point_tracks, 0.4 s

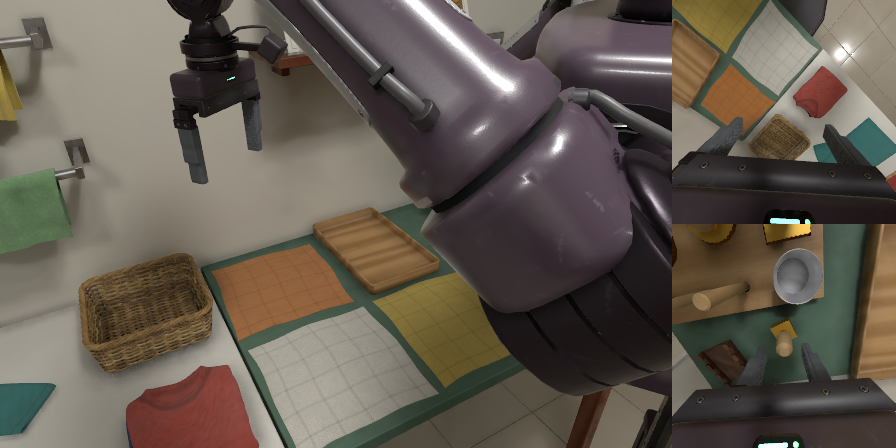R 292 -72 1194, -1 79 61, -92 23 -31, 47. L -146 -91 645, 4 86 51, -45 47 -76, 110. Base. Camera 648, -4 -86 -51
0: (458.9, 152.7, 1.121)
1: (462.0, 191.9, 1.205)
2: (439.5, 197.4, 1.184)
10: (212.5, 64.9, 0.584)
11: (195.2, 174.3, 0.595)
12: (255.0, 139.9, 0.694)
base: (0.000, 0.000, 0.000)

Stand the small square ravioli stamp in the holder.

0: (456.5, 165.9, 1.143)
1: (459.3, 203.5, 1.227)
2: (437.2, 209.0, 1.206)
10: (212.8, 64.9, 0.585)
11: (195.5, 174.2, 0.596)
12: (255.2, 139.8, 0.695)
